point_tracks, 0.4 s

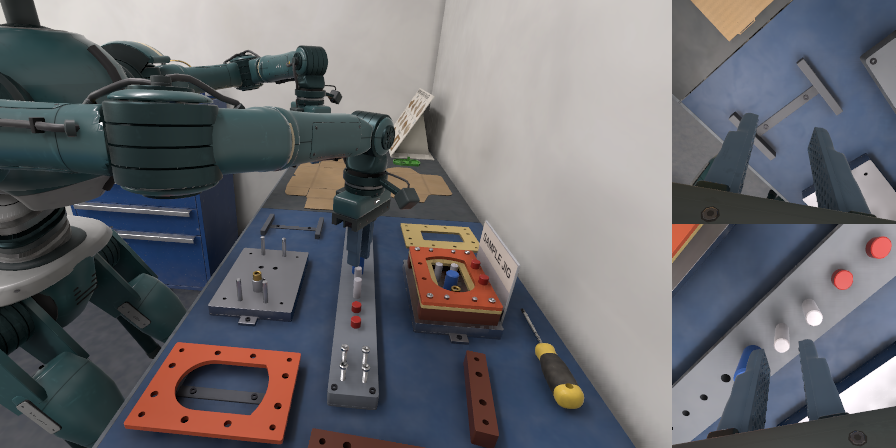R 40 54 614, -4 90 43, -56 34 -75, 24. L -64 -165 856, -4 90 43, 55 38 -74, 40. Base. Camera 1202, 4 -90 -43
0: (363.2, 188.8, 0.562)
1: (364.1, 248.9, 0.630)
2: (351.2, 258.9, 0.597)
10: (309.2, 103.2, 0.805)
11: (315.0, 158.0, 0.834)
12: (302.8, 152.1, 0.879)
base: (0.000, 0.000, 0.000)

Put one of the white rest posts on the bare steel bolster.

0: (364.1, 190.9, 0.564)
1: (365.3, 250.6, 0.632)
2: (352.5, 260.7, 0.599)
10: (309.3, 103.3, 0.805)
11: (315.1, 158.1, 0.834)
12: (302.9, 152.2, 0.878)
